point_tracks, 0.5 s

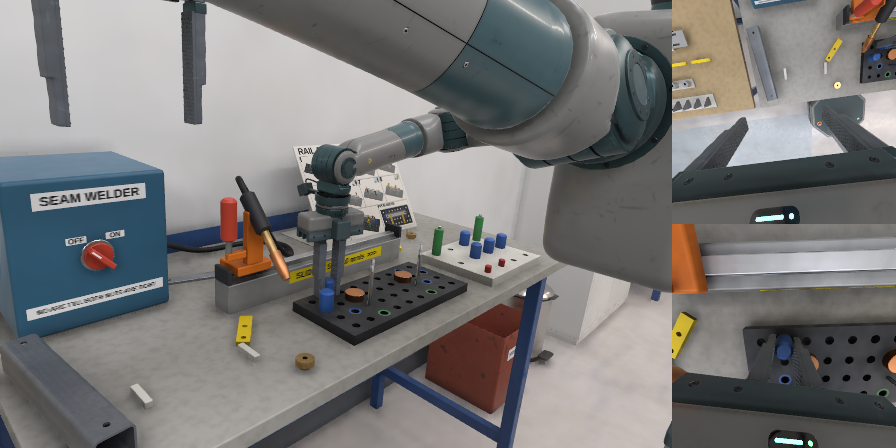R -18 135 981, -6 96 29, 82 -11 56, 28. L -215 -117 507, -6 96 28, 71 -16 69, 128. Base. Camera 444, 6 -96 -28
0: (329.5, 233.1, 0.947)
1: (316.2, 291.1, 0.968)
2: (335.5, 286.6, 0.994)
10: (124.5, -12.3, 0.473)
11: (195.2, 112.2, 0.558)
12: (54.0, 112.2, 0.455)
base: (0.000, 0.000, 0.000)

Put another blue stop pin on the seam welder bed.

0: (329.4, 233.8, 0.947)
1: (312.4, 292.6, 0.963)
2: (339.2, 286.4, 0.999)
10: (124.1, -11.9, 0.473)
11: (194.8, 112.5, 0.558)
12: (53.5, 112.5, 0.455)
